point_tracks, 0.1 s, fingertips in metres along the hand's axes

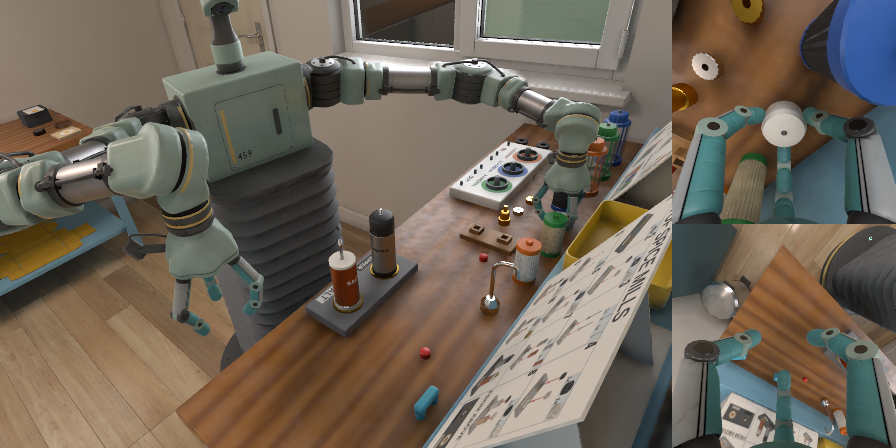R -165 122 646, 11 82 56, 52 -53 67, 60, tips 0 -38 146, 33 19 146, -33 19 146. L 537 -15 1073, 12 82 56, 87 -36 33, 49, tips 0 33 146, 28 -16 147, -28 -16 147. Base. Camera 680, -11 -82 -56
0: (197.5, 241.0, 0.579)
1: (201.0, 326.2, 0.619)
2: (239.6, 289.9, 0.673)
3 thumb: (0.000, -0.038, 0.146)
4 index: (0.033, 0.019, 0.146)
5 middle: (-0.033, 0.019, 0.146)
10: (567.1, 172.7, 1.006)
11: (568.6, 211.8, 1.084)
12: (548.4, 221.8, 1.061)
13 thumb: (0.000, 0.033, 0.146)
14 index: (0.028, -0.016, 0.147)
15 middle: (-0.028, -0.016, 0.147)
base: (0.000, 0.000, 0.000)

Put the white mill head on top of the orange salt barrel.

0: (197.5, 241.1, 0.579)
1: (201.1, 326.3, 0.619)
2: (239.7, 289.8, 0.673)
10: (567.2, 172.6, 1.006)
11: (566.4, 212.9, 1.082)
12: (550.7, 220.6, 1.064)
13 thumb: (0.000, 0.029, 0.146)
14 index: (0.024, -0.013, 0.145)
15 middle: (-0.023, -0.013, 0.145)
